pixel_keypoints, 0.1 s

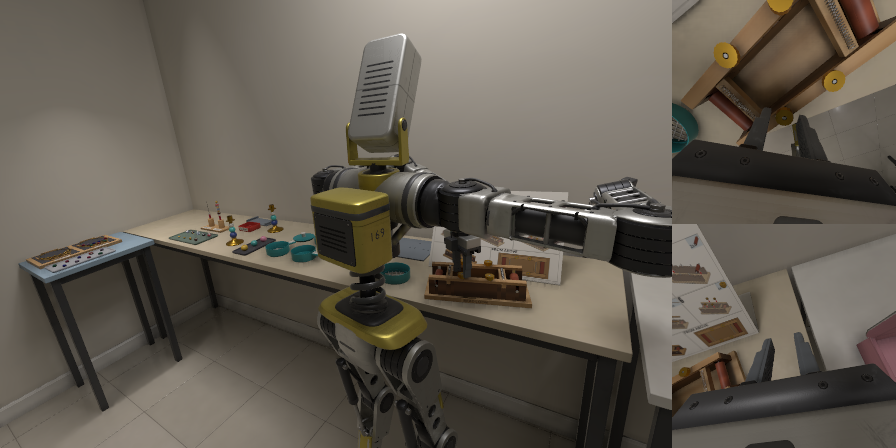R 686 37 866, 52 45 72, 77 11 -63, 29. L 379 140 1040, 12 94 31, 29 26 -92, 36. Base. Camera 592, -11 -95 -31

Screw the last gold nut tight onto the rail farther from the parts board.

R773487500 L618494490628554489617544491 B500500500
